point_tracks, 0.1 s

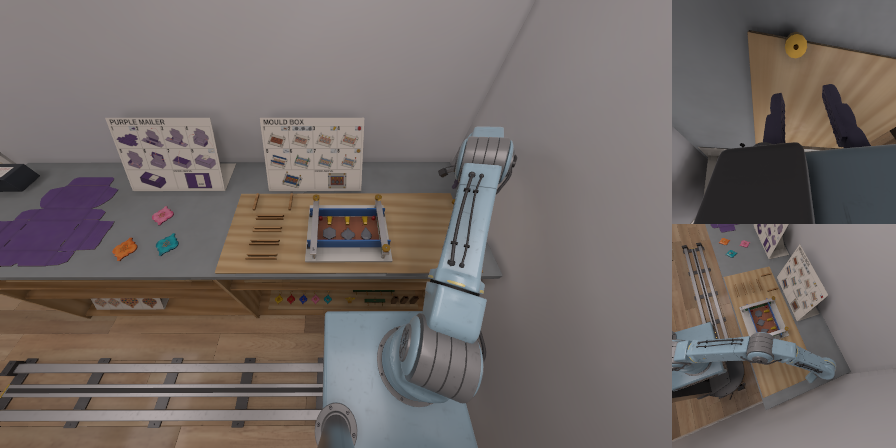R 483 -150 902, -1 59 81, 37 75 -55, 38. Base. Head 0 54. Camera 741, 0 -59 -81
0: (469.6, 161.5, 0.805)
1: (450.2, 181.0, 0.918)
2: (459.9, 190.5, 0.886)
base: (0.000, 0.000, 0.000)
head: (-0.003, 0.942)

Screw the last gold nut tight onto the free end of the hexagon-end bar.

0: (469.7, 168.5, 0.834)
1: (450.8, 186.8, 0.946)
2: (461.0, 195.9, 0.915)
